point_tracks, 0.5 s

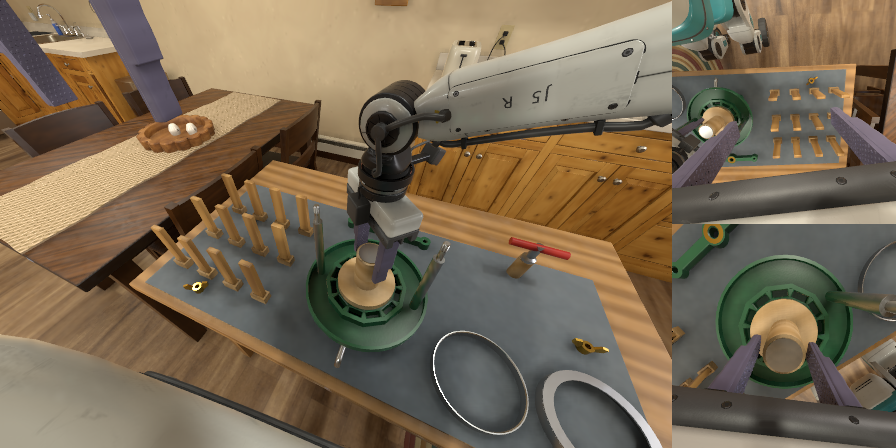R 62 67 434, 0 70 72, 37 67 -65, 64. L -222 -123 224, 0 70 72, -96 -21 20, 128. Base. Head 17 46. Camera 520, 0 -70 -72
0: (376.8, 211.9, 0.348)
1: (358.6, 242.7, 0.461)
2: (379.6, 277.3, 0.407)
10: (-39.8, -124.3, 0.138)
11: (50.1, 88.7, 0.239)
12: (166.2, 104.0, 0.209)
base: (0.000, 0.000, 0.000)
head: (0.299, 0.800)

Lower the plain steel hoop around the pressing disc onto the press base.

0: (389.1, 189.6, 0.301)
1: (365.4, 229.8, 0.414)
2: (390.2, 267.1, 0.360)
